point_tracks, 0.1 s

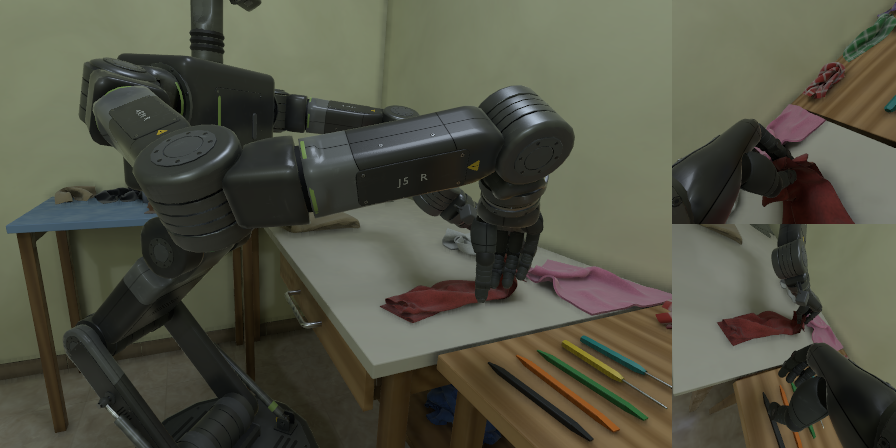R 197 79 504, -3 96 26, 44 -22 87, 37, tips 15 21 124, 21 73 125, 4 73 125, -12 73 122, -28 75 109. L 359 85 780, 33 91 27, -94 33 3, 2, tips 15 -33 125, 22 -50 126, 6 -51 126, -13 -47 122, -28 -88 110. Base. Camera 1139, 4 -96 -26
0: (496.3, 193.5, 0.472)
1: (481.0, 290.7, 0.479)
2: (485.1, 275.3, 0.529)
3: (0.015, 0.021, 0.124)
4: (0.021, 0.073, 0.125)
5: (0.004, 0.073, 0.125)
6: (-0.012, 0.073, 0.122)
7: (-0.028, 0.075, 0.109)
10: (497.5, 211.1, 0.748)
11: (504.6, 266.3, 0.781)
12: (515.1, 262.8, 0.780)
13: (0.015, -0.033, 0.125)
14: (0.022, -0.050, 0.126)
15: (0.006, -0.051, 0.126)
16: (-0.013, -0.047, 0.122)
17: (-0.028, -0.088, 0.110)
base: (0.000, 0.000, 0.000)

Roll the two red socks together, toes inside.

0: (496.3, 193.2, 0.472)
1: (480.9, 290.5, 0.479)
2: (485.1, 275.0, 0.529)
5: (0.004, 0.072, 0.125)
6: (-0.012, 0.072, 0.121)
7: (-0.027, 0.076, 0.109)
10: (493.0, 211.9, 0.747)
11: (502.7, 266.3, 0.780)
12: (511.9, 262.8, 0.780)
13: (0.019, -0.068, 0.108)
14: (0.018, -0.030, 0.116)
15: (0.005, -0.040, 0.120)
17: (-0.027, -0.089, 0.109)
